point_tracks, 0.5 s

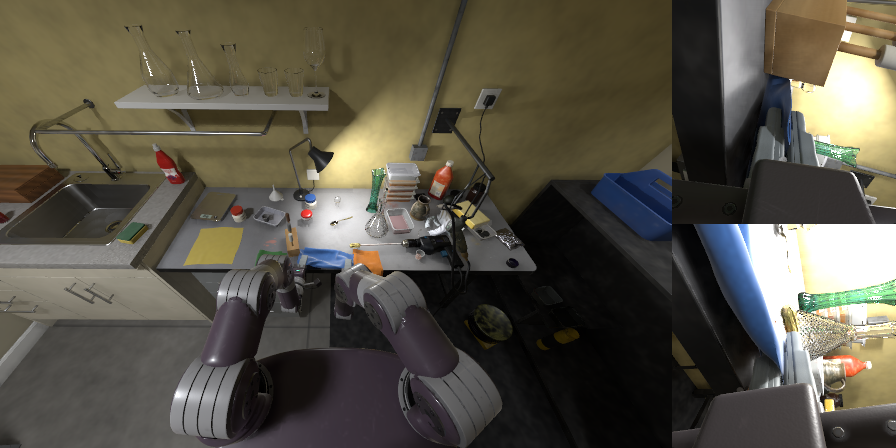R 54 171 982, 11 -61 79, 4 -79 -62, 7. L -141 158 1007, 12 -61 78, 3 -78 -62, 7. Base. Head 0 48. Camera 1687, 1 -67 -74
0: (345.2, 284.7, 0.887)
1: (347.0, 264.1, 0.990)
2: (347.5, 260.0, 0.974)
10: (296.9, 279.7, 0.913)
11: (303.4, 256.0, 0.999)
12: (303.8, 260.1, 1.015)
base: (0.000, 0.000, 0.000)
head: (-0.002, 0.838)

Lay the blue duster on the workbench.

0: (345.1, 285.7, 0.886)
1: (347.0, 264.8, 0.988)
2: (347.3, 261.1, 0.973)
10: (297.0, 280.4, 0.913)
11: (303.5, 256.7, 0.999)
12: (303.8, 260.6, 1.015)
